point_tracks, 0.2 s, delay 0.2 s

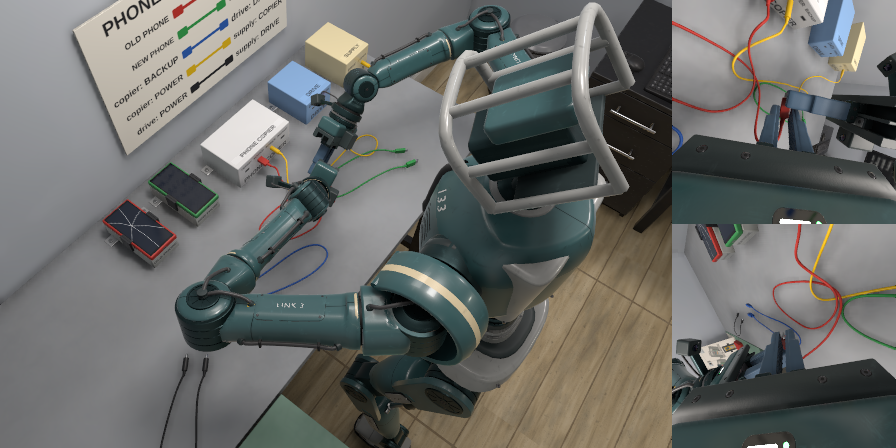R -45 -120 1236, -47 83 29, 38 -10 92, 7. L -32 -98 1229, 9 -27 96, 47 -84 -29, 14. Base. Camera 1122, 5 -52 -85
0: (340.1, 121.3, 1.201)
1: (312.1, 169.3, 1.223)
2: (317.0, 169.1, 1.248)
10: (313.6, 190.6, 1.114)
11: (324.2, 172.1, 1.224)
12: (317.2, 185.3, 1.234)
base: (0.000, 0.000, 0.000)

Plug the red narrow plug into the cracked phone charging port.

0: (340.2, 121.1, 1.201)
1: (310.9, 169.1, 1.217)
2: (318.3, 168.9, 1.254)
10: (313.6, 190.5, 1.114)
11: (322.8, 174.7, 1.226)
12: (318.7, 182.5, 1.231)
